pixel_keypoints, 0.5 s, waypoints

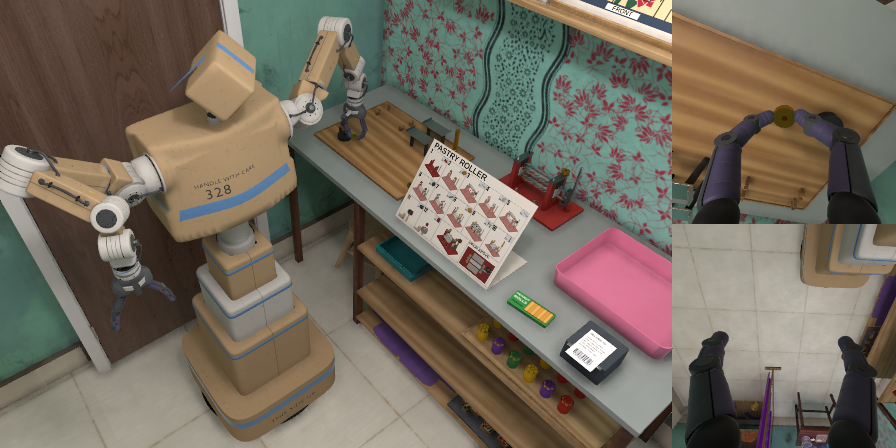R -476 216 1396, 1 72 69, 80 -43 42, 126, tips 0 -74 146, 0 74 147. L 71 -343 2178, 1 72 70, -86 -35 37, 20, tips 0 19 146, 0 -18 146. Base. Camera 1345, -2 -72 -69

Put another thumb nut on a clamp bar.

R296581500281650500336607500 L518326499515365498521367500t500487495i500518493 B501500500
